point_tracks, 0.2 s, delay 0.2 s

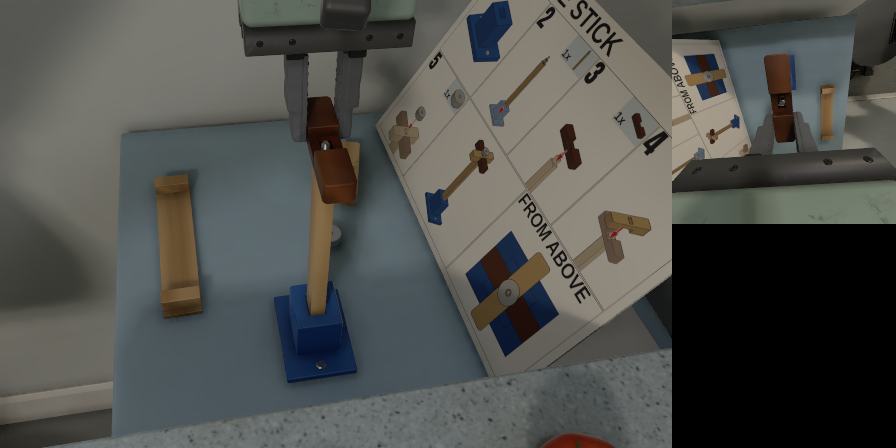R -12 -78 488, -5 68 73, -98 10 -17, 23. Camera 574, 6 -66 -75
0: (326.4, -34.6, 0.401)
1: (347.0, 117.4, 0.492)
2: (291.3, 121.7, 0.484)

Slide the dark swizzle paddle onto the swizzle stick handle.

0: (325.1, -18.0, 0.409)
1: (331.2, 129.6, 0.498)
2: (305.6, 131.6, 0.495)
